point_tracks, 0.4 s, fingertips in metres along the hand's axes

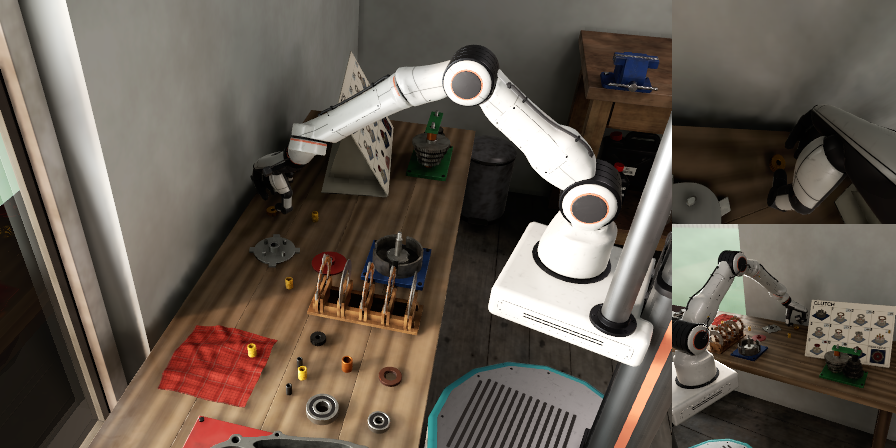R -172 -51 1713, -3 80 60, -64 -48 60, 25, tips 24 34 155, 23 99 156, 9 62 105, -14 57 94, -31 55 85. Base. Camera 1008, 1 -81 -59
0: (270.2, 166.5, 1.641)
1: (276.5, 208.0, 1.699)
2: (266.8, 200.2, 1.727)
3 thumb: (0.024, 0.034, 0.155)
4 index: (0.023, 0.099, 0.156)
5 middle: (0.009, 0.062, 0.105)
6 ring: (-0.014, 0.057, 0.094)
7 little: (-0.031, 0.055, 0.085)
base: (0.000, 0.000, 0.000)

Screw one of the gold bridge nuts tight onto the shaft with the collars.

0: (270.7, 175.3, 1.657)
1: (277.0, 215.9, 1.717)
2: (267.4, 208.0, 1.744)
3 thumb: (0.023, 0.034, 0.155)
7 little: (-0.030, 0.055, 0.085)
